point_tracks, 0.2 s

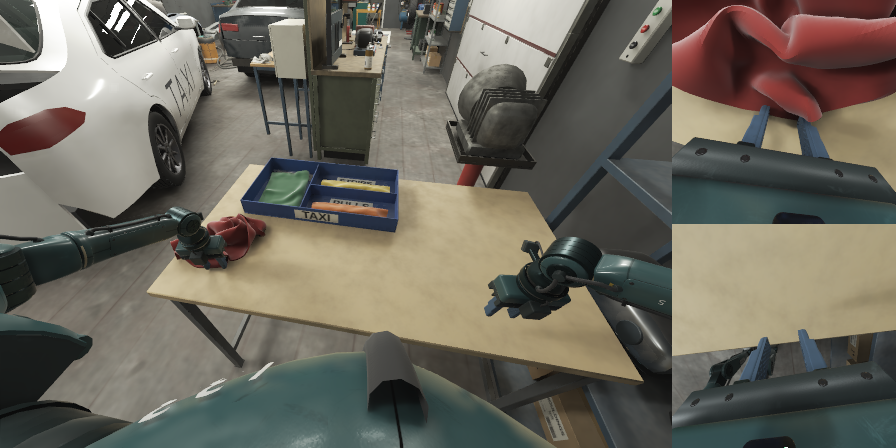R 366 192 537, 2 64 77, 100 5 -7, 40. L -368 124 742, -1 62 78, 100 -4 5, 40. Base. Head 10 45. Camera 627, 0 -71 -71
0: (533.6, 285.9, 0.445)
1: (486.5, 309.0, 0.539)
2: (514.6, 311.1, 0.535)
10: (197.6, 241.5, 0.648)
11: (224.5, 263.2, 0.744)
12: (204.5, 264.2, 0.741)
base: (0.000, 0.000, 0.000)
head: (0.174, 0.785)

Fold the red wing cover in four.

0: (533.3, 285.6, 0.445)
1: (486.2, 308.8, 0.539)
2: (514.4, 310.8, 0.535)
10: (197.8, 242.5, 0.651)
11: (224.1, 264.0, 0.746)
12: (205.1, 265.0, 0.743)
